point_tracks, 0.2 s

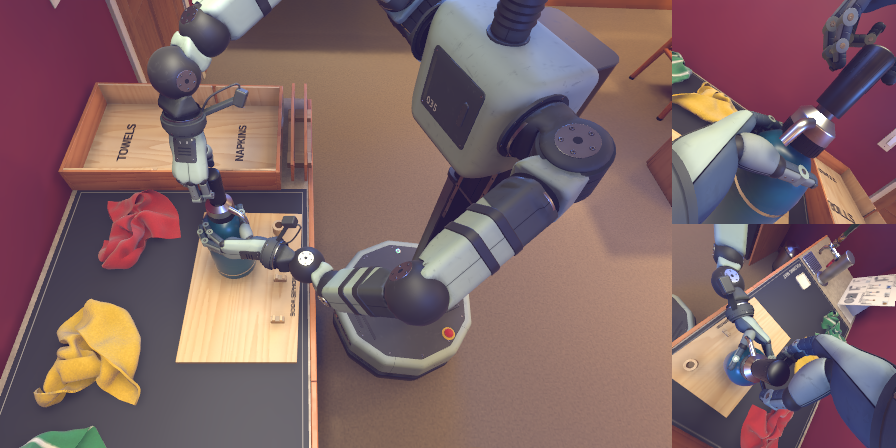R -225 -81 738, -4 20 98, -5 98 -20, 43, tips 12 11 104, 20 67 105, 6 67 105, -8 34 55. L -229 -12 845, -52 -71 47, 85 -42 31, 67, tips 15 1 106, 19 -73 106, 6 -84 106, -8 -89 102. Base. Camera 1701, 6 -55 -83
0: (186.9, 152.6, 0.620)
1: (209.4, 160.1, 0.744)
2: (205.5, 194.3, 0.732)
3: (0.012, 0.011, 0.104)
4: (0.020, 0.067, 0.105)
5: (0.006, 0.067, 0.105)
6: (-0.008, 0.034, 0.055)
10: (246.8, 261.9, 0.789)
11: (241.4, 208.3, 0.859)
12: (201.4, 226.3, 0.832)
13: (0.015, 0.001, 0.106)
14: (0.019, -0.073, 0.106)
15: (0.006, -0.084, 0.106)
16: (-0.008, -0.089, 0.102)
base: (0.000, 0.000, 0.000)

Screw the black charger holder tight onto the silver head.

0: (202.4, 151.3, 0.624)
1: (200.7, 162.1, 0.742)
2: (214.0, 193.9, 0.734)
3: (0.013, 0.011, 0.104)
4: (0.020, 0.068, 0.105)
6: (-0.008, 0.034, 0.054)
10: (247.8, 263.5, 0.794)
11: (239.1, 211.8, 0.862)
12: (206.4, 226.8, 0.841)
13: (0.008, -0.015, 0.107)
14: (0.019, -0.071, 0.106)
15: (0.005, -0.072, 0.106)
16: (-0.009, -0.081, 0.104)
